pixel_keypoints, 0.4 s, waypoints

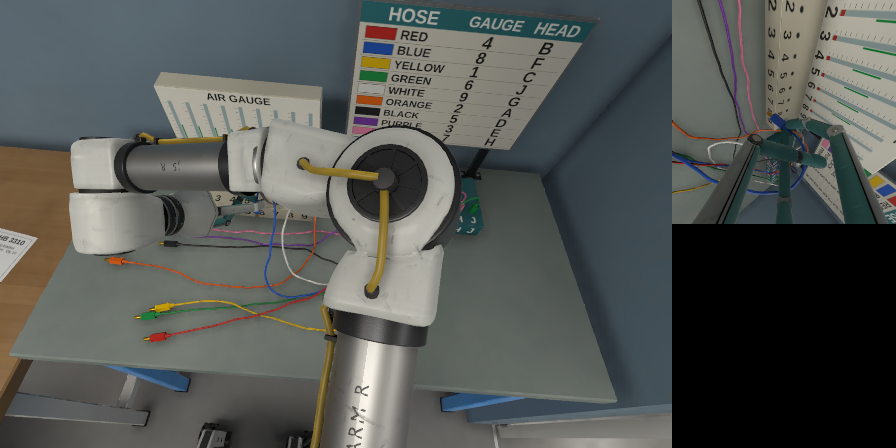R -166 -41 683, 39 -13 91, 45 -83 -31, 35, tips 0 53 154, 8 5 200, -7 5 200. Base. Camera 692, 6 -53 -84

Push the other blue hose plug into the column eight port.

R418469611447454584451430583t500500500i490500497m511498497 B500500500
